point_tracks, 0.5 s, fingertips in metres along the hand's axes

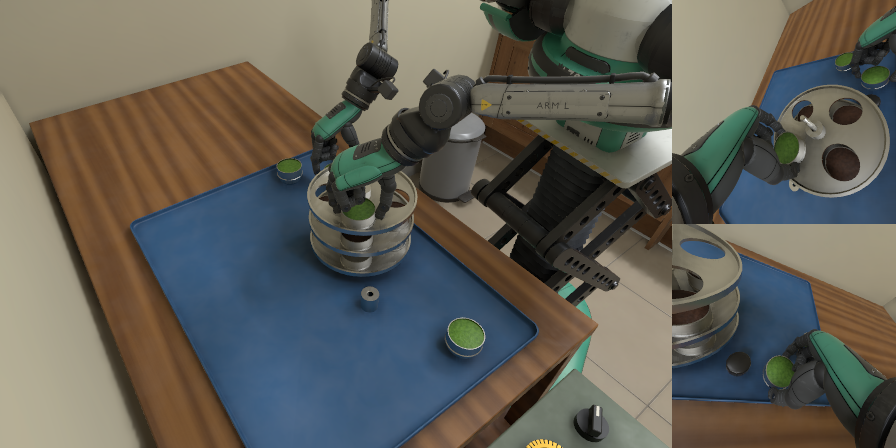R 0 -110 910, 9 85 52, -96 22 -20, 35, tips 15 13 124, 15 82 126, 7 43 74, -10 40 65, -21 39 59. L 33 -23 663, 2 72 70, 97 14 -18, 31, tips 16 -15 124, 15 -78 126, 6 -45 63, -10 -43 56, -22 -42 51. Camera 1410, -1 -72 -69
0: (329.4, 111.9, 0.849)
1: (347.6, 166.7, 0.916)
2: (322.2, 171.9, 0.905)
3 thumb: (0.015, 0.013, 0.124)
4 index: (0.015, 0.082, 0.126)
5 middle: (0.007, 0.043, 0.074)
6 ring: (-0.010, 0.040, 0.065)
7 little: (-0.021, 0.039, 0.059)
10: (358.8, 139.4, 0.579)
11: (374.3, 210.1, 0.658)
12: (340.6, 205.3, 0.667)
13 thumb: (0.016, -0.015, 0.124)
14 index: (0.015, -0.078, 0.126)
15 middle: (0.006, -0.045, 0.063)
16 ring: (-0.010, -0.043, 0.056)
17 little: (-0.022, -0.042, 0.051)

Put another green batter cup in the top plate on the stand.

0: (329.3, 111.8, 0.848)
1: (343.1, 167.6, 0.914)
2: (326.5, 171.0, 0.907)
3 thumb: (0.016, 0.028, 0.123)
4 index: (0.016, 0.066, 0.124)
5 middle: (0.007, 0.043, 0.071)
6 ring: (-0.010, 0.040, 0.064)
7 little: (-0.021, 0.039, 0.057)
10: (358.7, 139.8, 0.579)
11: (377.6, 210.9, 0.657)
12: (337.3, 205.3, 0.667)
13 thumb: (0.015, -0.008, 0.124)
14 index: (0.015, -0.085, 0.126)
15 middle: (0.006, -0.044, 0.067)
16 ring: (-0.010, -0.042, 0.057)
17 little: (-0.022, -0.041, 0.054)
